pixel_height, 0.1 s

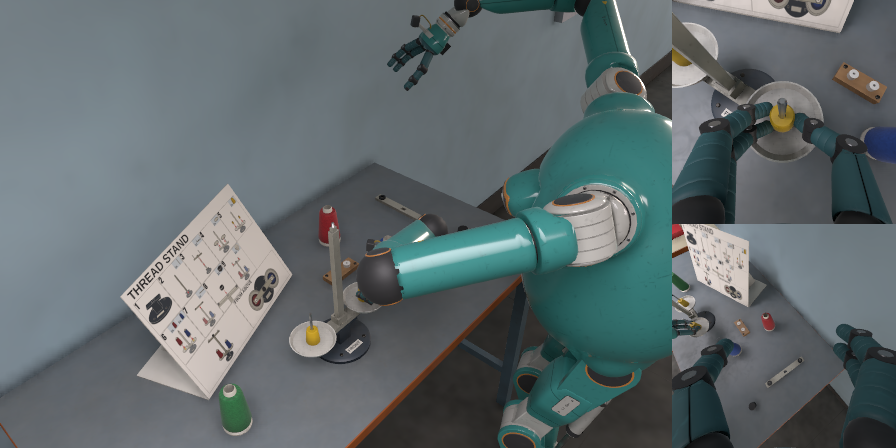R 136 654 1470, -70 70 -14, -19 0 98, 114, tips 0 -66 146, 12 65 147, -12 65 146. L 21 984 1025, -58 80 12, 22 1 98, 20, tips 0 18 145, 12 -20 147, -12 -19 146. Base. Camera 1088, -3 61 79, 100 5 0

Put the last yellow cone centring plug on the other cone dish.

R401073433500500500501t500499500i500500500m500500500 L366290098500500500485t500493497i500507498m500503499
